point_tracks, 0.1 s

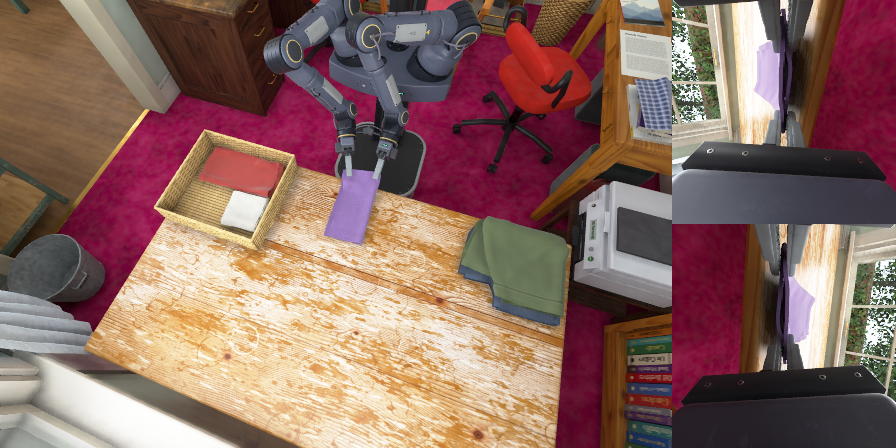R 49 -187 1213, 7 100 7, -3 7 -100, 7. L 147 -175 1203, -32 94 10, 19 -5 98, 7. Base. Camera 1837, -4 -41 -91
0: (346.1, 139.4, 1.205)
1: (348.3, 172.6, 1.226)
2: (348.4, 172.0, 1.200)
10: (386.0, 143.5, 1.191)
11: (375.4, 175.6, 1.217)
12: (374.9, 174.9, 1.190)
base: (0.000, 0.000, 0.000)

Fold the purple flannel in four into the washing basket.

0: (342.9, 136.8, 1.180)
1: (346.5, 170.5, 1.210)
2: (346.7, 170.3, 1.182)
10: (383.8, 139.5, 1.169)
11: (374.3, 172.5, 1.201)
12: (373.9, 172.3, 1.174)
